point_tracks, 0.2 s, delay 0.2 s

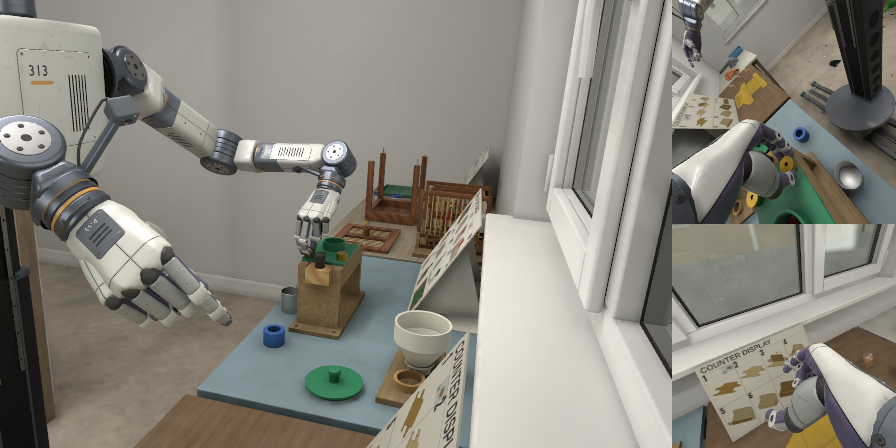R -129 76 545, 58 61 54, 49 26 -83, 40, tips 15 9 124, 15 85 125, 6 44 74, -10 40 66, -22 39 59. L -61 55 1248, -5 96 27, 44 -22 87, 16, tips 16 -30 124, 25 -60 126, 7 -62 125, -10 -42 56, -22 -42 51. Base. Camera 585, 5 -96 -28
0: (112.0, 226.2, 0.481)
1: (198.8, 287.7, 0.570)
2: (216.2, 310.2, 0.520)
3: (0.015, 0.009, 0.124)
4: (0.015, 0.085, 0.125)
5: (0.006, 0.044, 0.074)
6: (-0.010, 0.040, 0.066)
7: (-0.022, 0.039, 0.059)
10: (310.5, 196.3, 1.216)
11: (312.4, 244.7, 1.264)
12: (304.8, 248.8, 1.232)
13: (0.016, -0.030, 0.124)
14: (0.025, -0.060, 0.126)
15: (0.007, -0.062, 0.125)
16: (-0.010, -0.042, 0.056)
17: (-0.022, -0.042, 0.051)
base: (0.000, 0.000, 0.000)

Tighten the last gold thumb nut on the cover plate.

0: (111.5, 226.5, 0.480)
1: (198.5, 287.9, 0.570)
2: (215.9, 310.4, 0.520)
5: (0.006, 0.043, 0.074)
7: (-0.021, 0.039, 0.059)
10: (310.6, 196.0, 1.214)
11: (312.7, 245.8, 1.253)
12: (304.9, 247.2, 1.241)
13: (0.019, -0.061, 0.111)
14: (0.021, -0.043, 0.119)
15: (0.006, -0.047, 0.118)
16: (-0.010, -0.043, 0.056)
17: (-0.021, -0.042, 0.051)
